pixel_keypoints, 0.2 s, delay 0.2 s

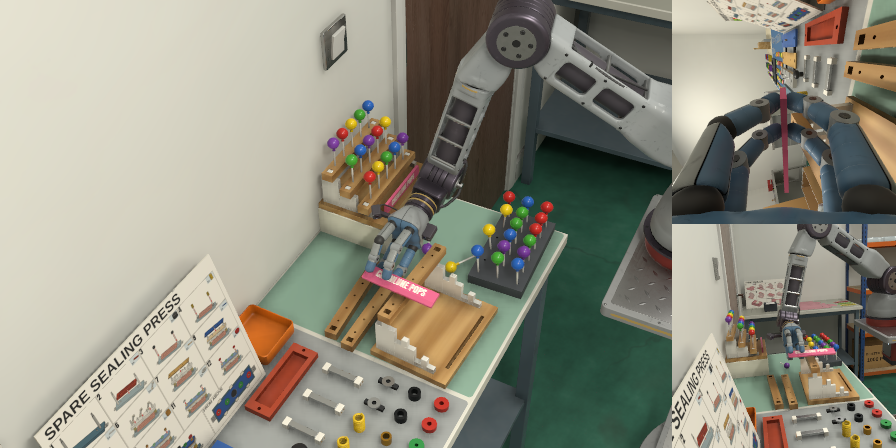R 84 91 1663, -51 75 -43, 18 58 80, 1, tips 19 -9 146, 18 8 146, -18 8 147, -18 -8 147. Base. Camera 1350, -7 -73 -68

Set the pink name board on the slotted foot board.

R573473458562563469563566468t500509496i500487494m500484492r500516493
